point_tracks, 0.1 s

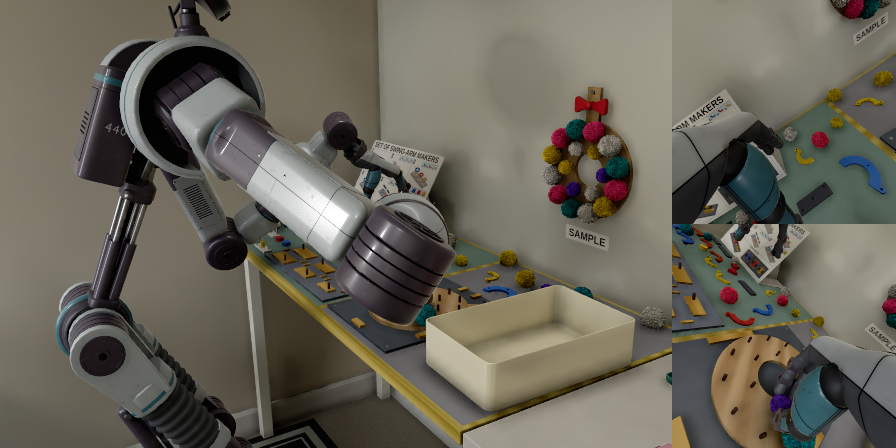R 172 173 1379, 4 96 29, 55 -26 80, 19, tips 21 38 154, 34 77 154, 9 77 154. L 133 -45 1737, 4 95 30, -89 17 -42, 119, tips 21 14 152, 30 -130 154, 6 -130 154. Base. Camera 620, -5 -96 -29
0: (413.7, 250.2, 1.345)
1: (410.0, 305.5, 1.364)
2: (418.0, 299.1, 1.395)
3: (0.021, 0.038, 0.154)
4: (0.034, 0.077, 0.154)
5: (0.009, 0.077, 0.154)
10: (382.6, 163.5, 1.701)
11: (361.4, 210.6, 1.708)
12: (405.1, 202.4, 1.766)
13: (0.021, 0.014, 0.152)
14: (0.030, -0.130, 0.154)
15: (0.006, -0.130, 0.154)
base: (0.000, 0.000, 0.000)

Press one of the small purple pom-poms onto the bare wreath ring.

0: (413.7, 249.8, 1.345)
1: (411.6, 303.9, 1.370)
2: (416.4, 300.0, 1.389)
3: (0.024, 0.048, 0.151)
4: (0.033, 0.072, 0.153)
5: (0.009, 0.074, 0.153)
10: (382.8, 163.5, 1.702)
11: (361.6, 210.7, 1.708)
12: (405.2, 202.5, 1.766)
